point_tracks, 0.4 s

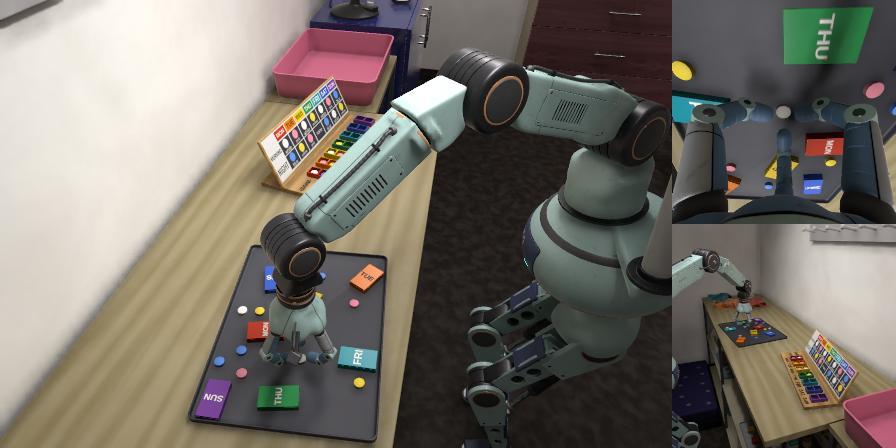R -62 226 852, 0 77 64, -87 -31 38, 27, tips 0 -21 132, 19 11 133, -18 11 133. Base. Camera 741, 0 -77 -64
0: (296.2, 307.5, 0.776)
1: (310.9, 359.2, 0.843)
2: (288.0, 348.0, 0.861)
3: (0.000, -0.021, 0.132)
4: (0.019, 0.011, 0.133)
5: (-0.018, 0.011, 0.133)
base: (0.000, 0.000, 0.000)

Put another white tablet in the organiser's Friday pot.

0: (296.6, 313.3, 0.785)
1: (311.1, 364.1, 0.852)
2: (288.4, 352.8, 0.870)
4: (0.018, 0.011, 0.133)
